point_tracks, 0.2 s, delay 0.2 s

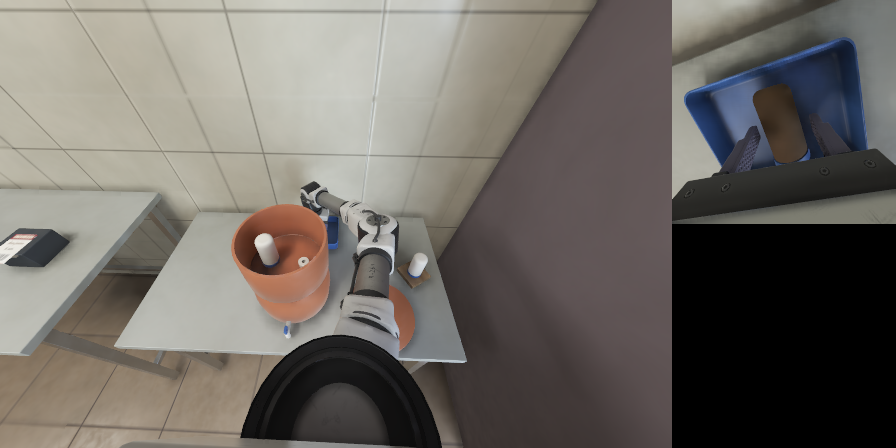R -86 22 977, 0 60 80, 99 9 -7, 70. Base. Head 2 48. Camera 781, 0 -67 -74
0: (313.1, 210.3, 0.881)
1: (305.2, 227.1, 0.980)
2: (325.5, 229.1, 0.974)
base: (0.000, 0.000, 0.000)
head: (0.038, 0.838)

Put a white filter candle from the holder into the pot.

0: (313.1, 193.1, 0.811)
1: (304.9, 212.3, 0.913)
2: (326.2, 216.1, 0.901)
